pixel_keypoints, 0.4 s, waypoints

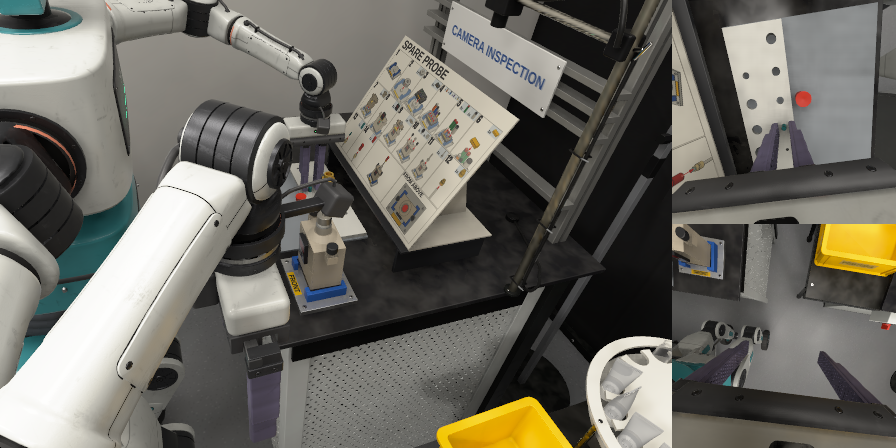R -93 149 486, -10 77 63, 35 62 -70, 128. L -60 -94 1094, -10 77 63, -93 15 -33, 19. Base. Camera 653, 9 -77 -63

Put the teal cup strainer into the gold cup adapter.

R407594500 L477374502470442505477441499 B500500500
